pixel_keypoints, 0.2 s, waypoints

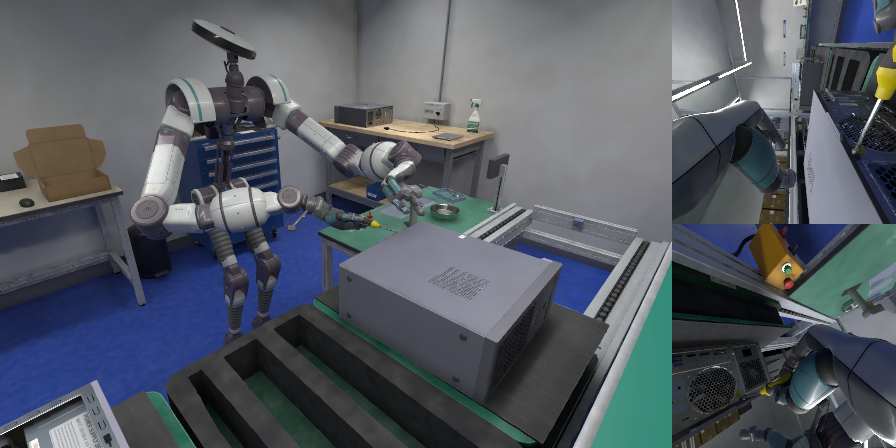R 84 -9 1211, 82 6 -57, 52 32 79, 7, tips 22 38 153, 25 75 155, 9 56 78. L 209 -40 1025, 39 76 -52, 76 6 65, 24, tips 21 -27 153, 22 -89 155, 9 -54 93. Base. Camera 1496, -1 -91 -41

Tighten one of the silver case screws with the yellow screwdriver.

R497492502524493502527494495t504522493i503479492m500500500 L554432500578478498571476503t500500500i500500500m500500500 B500500500
